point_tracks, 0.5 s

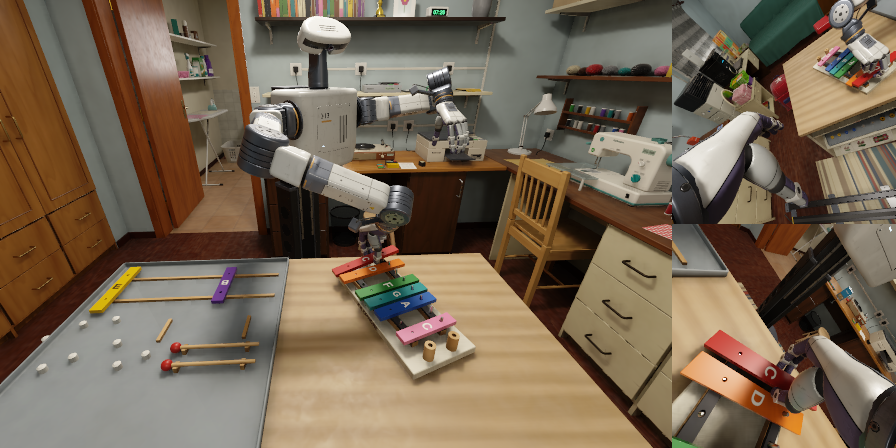R 103 91 856, 11 87 48, -41 -40 82, 26, tips 15 26 124, 24 67 125, 7 67 125, -10 42 56, -22 42 51. L 361 -260 1007, 1 89 45, -26 -43 86, 96, tips 15 12 123, 21 -106 124, 4 -106 125, -13 -107 122, -28 -104 102. Base. Camera 533, -1 -89 -45
0: (368.9, 217.9, 0.799)
1: (375.4, 258.9, 0.838)
2: (367.3, 251.1, 0.875)
3: (0.015, 0.026, 0.124)
4: (0.024, 0.067, 0.125)
5: (0.007, 0.067, 0.125)
6: (-0.010, 0.042, 0.056)
7: (-0.022, 0.042, 0.051)
10: (448.8, 107.0, 0.953)
11: (433.6, 141.8, 1.057)
12: (453.5, 149.1, 0.957)
13: (0.015, 0.012, 0.123)
14: (0.021, -0.106, 0.124)
15: (0.004, -0.106, 0.125)
16: (-0.013, -0.107, 0.122)
17: (-0.028, -0.104, 0.102)
base: (0.000, 0.000, 0.000)

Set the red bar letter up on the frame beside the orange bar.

0: (368.9, 218.0, 0.799)
1: (376.2, 259.7, 0.835)
2: (366.6, 250.5, 0.878)
3: (0.015, 0.021, 0.125)
4: (0.024, 0.070, 0.125)
5: (0.006, 0.070, 0.125)
6: (-0.010, 0.041, 0.056)
